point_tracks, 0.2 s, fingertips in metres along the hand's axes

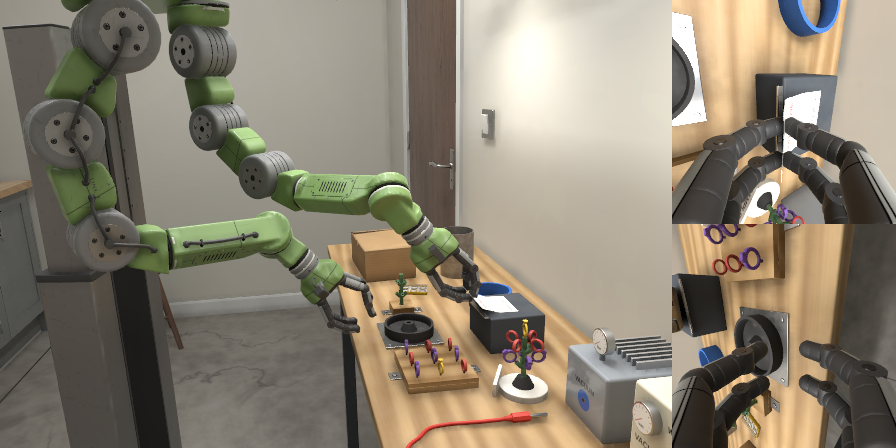R 51 189 1106, 70 67 25, -70 71 9, 28, tips 19 -22 147, 18 22 146, -18 22 146, -18 -22 146. L 261 132 1072, 64 73 24, 76 -64 -7, 0, tips 19 6 145, 18 -6 146, -18 -6 146, -18 5 146. Base. Camera 1315, -5 -97 -24
0: (318.5, 277.4, 1.076)
1: (368.1, 306.7, 1.104)
2: (351.7, 322.8, 1.108)
3 thumb: (0.019, -0.022, 0.147)
4 index: (0.018, 0.022, 0.146)
5 middle: (-0.018, 0.022, 0.146)
6 ring: (-0.018, -0.022, 0.146)
10: (429.8, 246.1, 1.043)
11: (469.6, 286.1, 1.071)
12: (461.8, 292.4, 1.072)
13 thumb: (0.019, 0.006, 0.145)
14 index: (0.018, -0.006, 0.146)
15 middle: (-0.018, -0.006, 0.146)
16 ring: (-0.018, 0.005, 0.146)
base: (0.000, 0.000, 0.000)

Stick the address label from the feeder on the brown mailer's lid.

0: (318.4, 277.4, 1.076)
1: (368.2, 306.6, 1.104)
2: (351.6, 322.9, 1.108)
4 index: (0.018, 0.021, 0.146)
5 middle: (-0.018, 0.021, 0.147)
6 ring: (-0.018, -0.023, 0.146)
10: (422.1, 243.0, 1.040)
11: (466.0, 279.2, 1.067)
12: (458.5, 286.4, 1.069)
13 thumb: (0.019, -0.003, 0.141)
14 index: (0.018, 0.008, 0.139)
15 middle: (-0.018, 0.008, 0.139)
16 ring: (-0.018, -0.011, 0.138)
